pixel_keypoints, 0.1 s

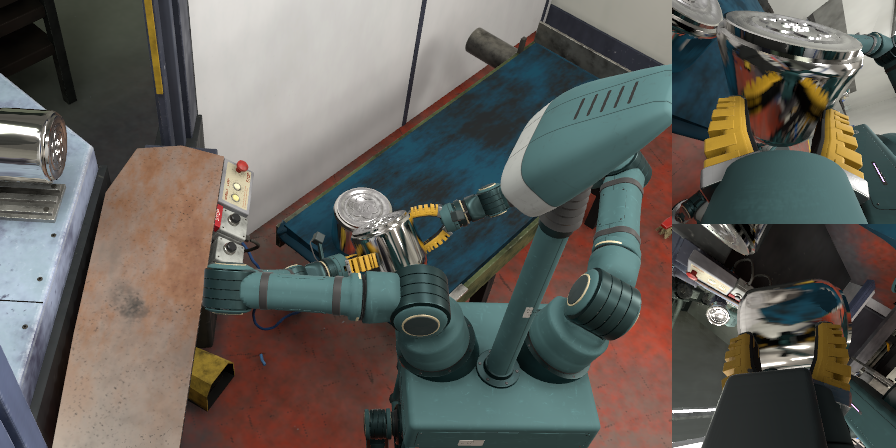R 207 15 2085, -91 38 15, 40 91 14, 63. L 72 88 2021, 85 -25 46, 46 -7 -88, 67. Camera 1812, 6 -64 -76

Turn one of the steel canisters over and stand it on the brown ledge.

R611474485561487488575528482 L478572491527543489515550487
